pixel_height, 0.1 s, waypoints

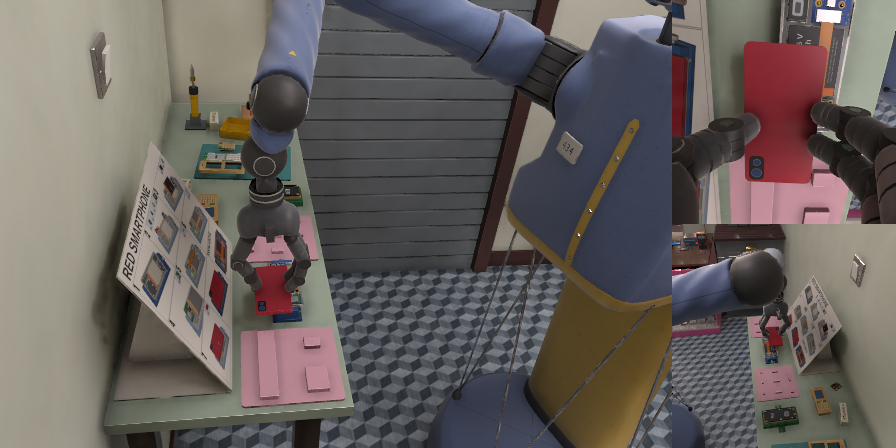R -73 720 860, 6 100 1, 99 -6 15, 41, tips 0 -32 178, 15 32 179, -15 32 179. Camera 800, 4 56 83, 100 -7 0

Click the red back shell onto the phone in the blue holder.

R273270079501500502485t500512497i500491498m500492498
